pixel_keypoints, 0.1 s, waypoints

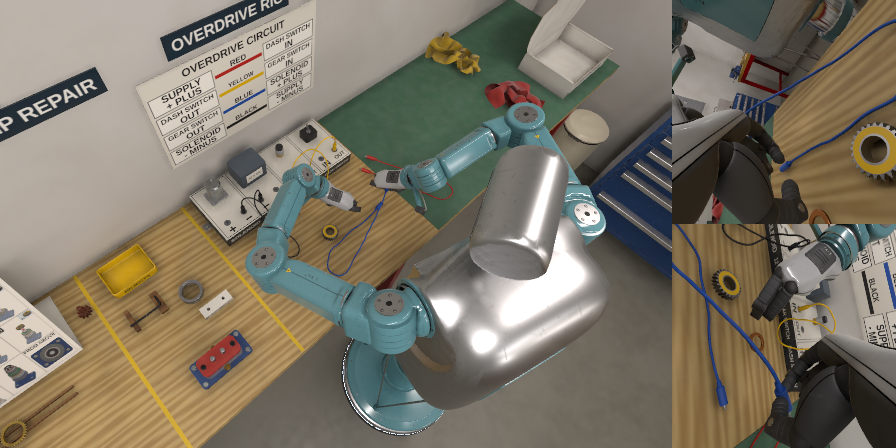R 155 -110 1233, 11 12 99, -96 -24 14, 2, tips 18 34 106, 19 58 107, 7 44 63. L 26 -53 1253, 16 14 98, -95 -26 19, 13, tips 17 -27 106, 17 -67 108, 7 -44 74. Base. Camera 1141, 8 -47 -88

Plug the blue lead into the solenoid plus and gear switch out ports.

R552419483551440484547439483t501507497i501493497m500500500 L506460520505468519518474516t501500500i501500499m500500500 B500500500
